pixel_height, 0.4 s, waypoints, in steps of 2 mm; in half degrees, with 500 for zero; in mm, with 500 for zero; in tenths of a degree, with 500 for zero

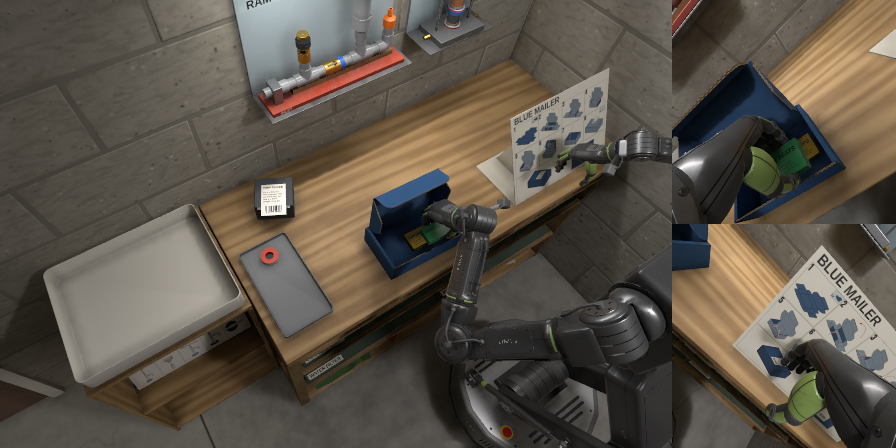R 714 1070 814, 4 100 -4, -67 6 74, 62, tips 15 8 124, 21 85 125, 4 85 125, -13 86 122, -27 88 109. L 308 1090 643, 1 100 -1, 47 -2 -88, 45, tips 15 -17 125, 21 -76 125, 4 -77 125, -13 -77 122, -27 -74 109. Base. Camera 1990, 0 86 51, 100 0 0

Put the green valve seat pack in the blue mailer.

R570174460t500500500i500500500m500500500r500500500l500500500 L430225422501498501485t500486498i500508499m500504499r500503499l500500500 B500500500
